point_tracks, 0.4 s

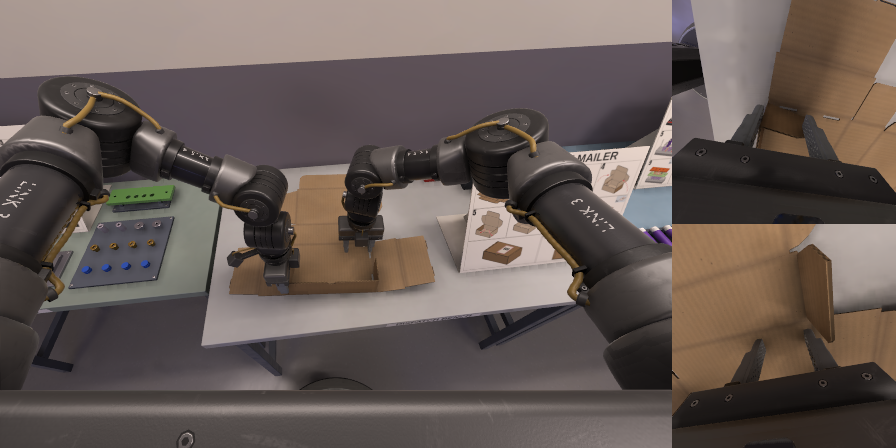R 62 65 780, 0 58 82, 100 -2 1, 55. L -125 131 688, 0 58 81, -3 -81 58, 55. Base. Head 0 54. Camera 687, 0 -58 -81
0: (360.1, 221.3, 0.683)
1: (343.8, 246.6, 0.780)
2: (370.4, 246.1, 0.781)
10: (275.8, 251.9, 0.591)
11: (285.2, 262.3, 0.710)
12: (283.0, 290.6, 0.666)
base: (0.000, 0.000, 0.000)
head: (0.000, 0.951)

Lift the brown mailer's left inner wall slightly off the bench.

0: (359.4, 223.5, 0.691)
1: (343.2, 248.4, 0.788)
2: (369.5, 247.9, 0.789)
10: (255.3, 238.1, 0.566)
11: (271.2, 251.6, 0.685)
12: (262.5, 279.9, 0.642)
